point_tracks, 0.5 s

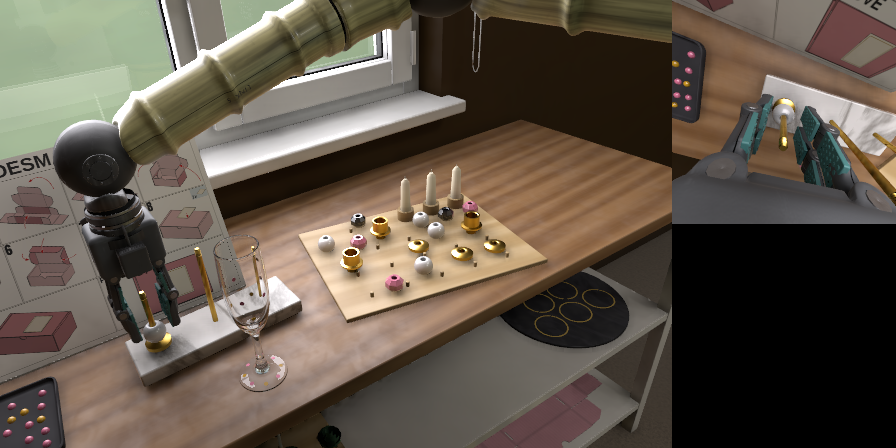R -255 123 706, 8 86 51, 83 -34 45, 40. Camera 1286, -8 -86 -51
0: (123.2, 239.4, 0.645)
1: (126.5, 322.6, 0.692)
2: (169.6, 304.3, 0.719)

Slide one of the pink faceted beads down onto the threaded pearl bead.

0: (114.9, 167.0, 0.605)
1: (119.4, 260.6, 0.653)
2: (165.4, 243.6, 0.679)
